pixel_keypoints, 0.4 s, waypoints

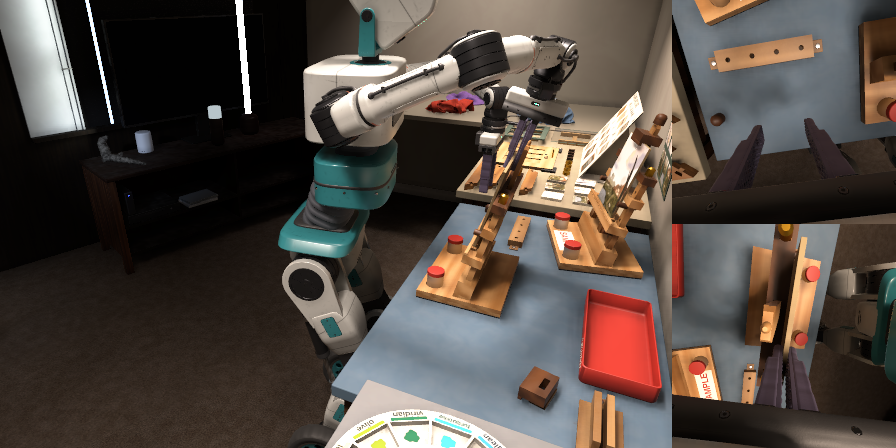R 416 -143 1159, -19 84 51, -87 -39 31, 5. L 452 -118 1471, 1 90 43, -46 38 -80, 56. Base. Camera 669, -1 -90 -43

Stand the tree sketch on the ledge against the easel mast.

R693338501681413498665405502 L653383500
